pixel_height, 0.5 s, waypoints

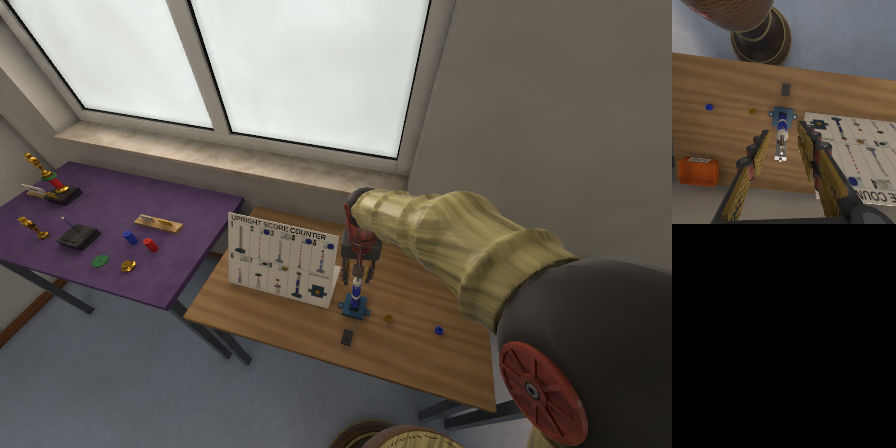R 60 666 374, 0 100 1, -99 0 11, 44. Camera 992, 0 76 65, 100 0 0

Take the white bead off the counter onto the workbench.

R358271281500497500497
